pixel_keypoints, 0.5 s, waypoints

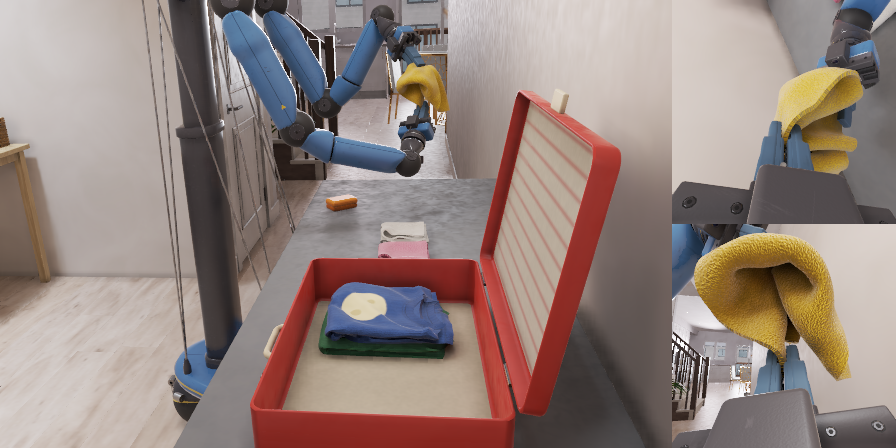R 259 -346 1794, 27 -80 54, 86 -6 -51, 7. L 241 -465 1768, 44 78 -45, -29 59 75, 7. Base. Camera 574, -4 -95 -32

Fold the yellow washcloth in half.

R577369500582326499589324501 L559224504578267502580260506 B500500500
